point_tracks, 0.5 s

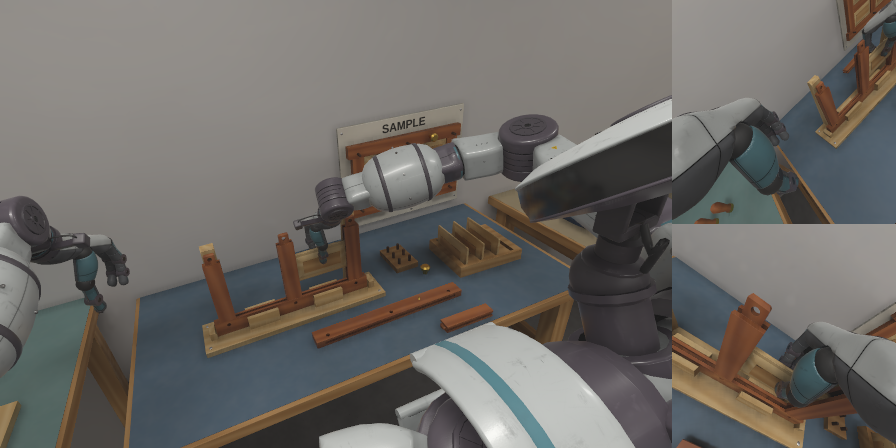R -44 90 1111, 11 86 50, -39 -42 82, 8, tips 22 43 152, 33 72 154, 9 71 154. L -472 137 794, 8 86 50, 8 49 -87, 61, tips 21 -17 153, 34 -99 155, 9 -99 154. Base. Camera 1610, -9 -86 -50
0: (314.0, 218.2, 1.052)
1: (321.5, 256.5, 1.100)
2: (318.0, 251.8, 1.123)
3: (0.022, 0.043, 0.152)
4: (0.033, 0.072, 0.154)
5: (0.009, 0.071, 0.154)
10: (83.7, 240.4, 0.735)
11: (98.3, 302.3, 0.759)
12: (115.5, 277.1, 0.829)
13: (0.021, -0.017, 0.153)
14: (0.034, -0.099, 0.155)
15: (0.009, -0.099, 0.154)
base: (0.000, 0.000, 0.000)

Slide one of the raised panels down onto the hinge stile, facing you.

0: (316.0, 233.6, 1.076)
1: (322.7, 269.7, 1.128)
2: (320.3, 266.2, 1.144)
3: (0.023, 0.057, 0.148)
4: (0.032, 0.065, 0.152)
5: (0.009, 0.063, 0.150)
10: (83.9, 240.9, 0.735)
11: (98.5, 302.7, 0.759)
12: (115.7, 277.6, 0.830)
14: (0.034, -0.098, 0.155)
